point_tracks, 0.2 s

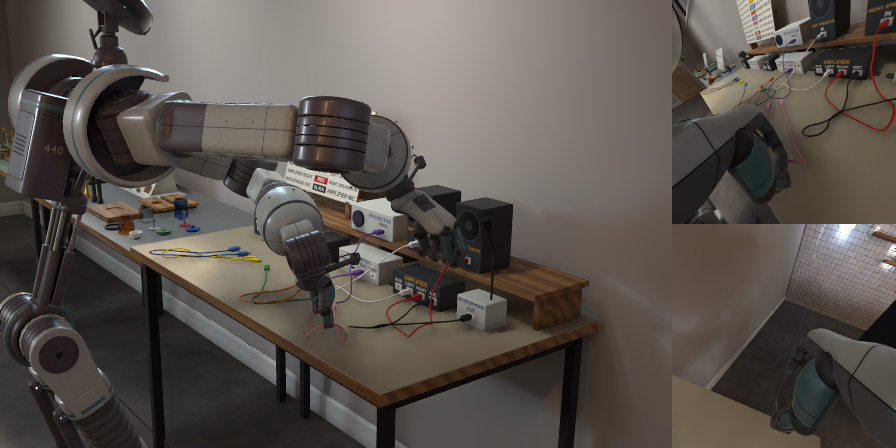R 226 85 1754, 21 90 39, 58 21 -79, 20, tips 24 30 133, 25 86 135, 9 54 93. L -17 234 1932, 18 94 29, 15 26 -95, 0, tips 23 -49 133, 28 -64 136, 9 -56 78. Base. Camera 1571, 0 -97 -26
0: (433.6, 212.0, 1.707)
1: (436.3, 261.3, 1.770)
2: (449.4, 266.0, 1.738)
3: (0.024, 0.030, 0.133)
4: (0.025, 0.086, 0.135)
5: (0.009, 0.054, 0.093)
10: (317.9, 276.4, 1.898)
11: (328.4, 325.9, 1.923)
12: (327.1, 322.7, 1.942)
13: (0.023, -0.049, 0.133)
14: (0.028, -0.064, 0.136)
15: (0.009, -0.056, 0.078)
base: (0.000, 0.000, 0.000)

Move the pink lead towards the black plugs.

0: (433.7, 212.4, 1.707)
1: (436.4, 261.6, 1.769)
2: (449.4, 266.3, 1.738)
5: (0.009, 0.054, 0.092)
10: (320.7, 294.6, 1.870)
11: (331.9, 344.5, 1.894)
12: (330.6, 341.0, 1.913)
13: (0.029, -0.075, 0.116)
14: (0.034, -0.038, 0.116)
